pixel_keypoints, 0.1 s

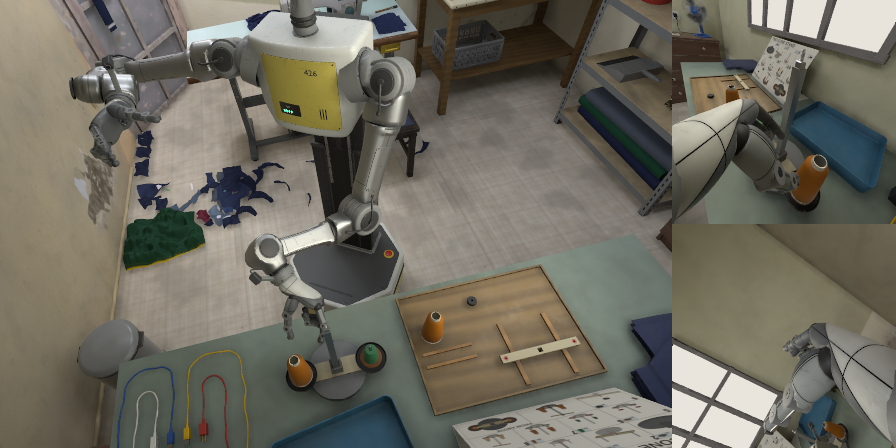R -423 -186 826, 81 36 -47, -56 71 -42, 104, tips 9 -10 133, 25 112 135, 7 113 135, -11 113 131. L -75 276 987, -3 99 16, -99 -5 14, 39, tips 12 -13 134, 16 -88 136, 6 -47 79, -11 -44 70. Base. Camera 1104, -9 -61 -79

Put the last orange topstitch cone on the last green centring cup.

R265344499318337500271393499 L488577518477644517496647517t500499500i500499500m500500501r500500500 B500500500
